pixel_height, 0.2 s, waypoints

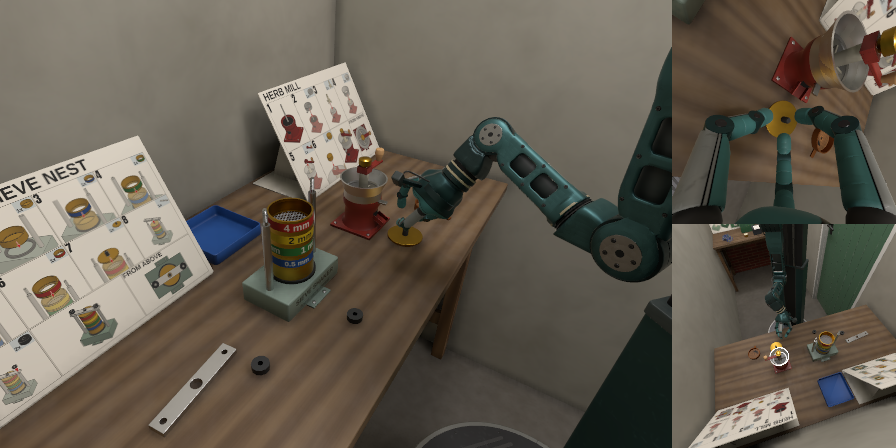R 168 472 760, -34 77 54, 54 -31 78, 30, tips 0 -24 152, 21 12 152, -20 12 152. Base. Camera 577, 2 55 83, 100 -3 0

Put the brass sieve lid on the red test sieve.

R412219075498504498491t500501499i499499499m502499499 B500500500
